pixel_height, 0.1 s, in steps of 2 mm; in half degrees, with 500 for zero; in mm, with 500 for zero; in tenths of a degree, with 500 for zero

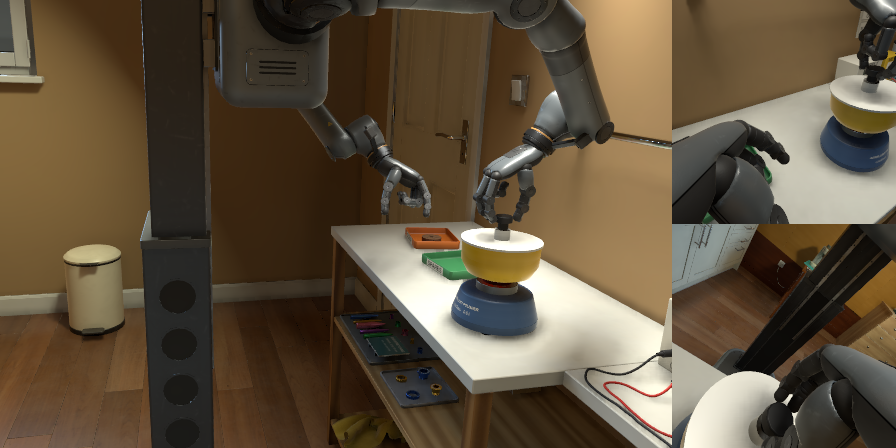R 332 267 1132, 0 100 1, -99 0 -14, 36, tips 17 20 123, 26 73 125, 6 73 125, -13 40 66. L 171 320 1355, -3 84 -54, -100 -7 -5, 53, tips 17 1 124, 28 -93 125, 6 -44 75, -13 -40 67. Base. Camera 1248, 1 25 97, 100 -3 0

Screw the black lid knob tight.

R503213490499445499501t500500500i500500500m500500500r500500500 L405210464t500500500i501500500m500500499r500500500 B500500500
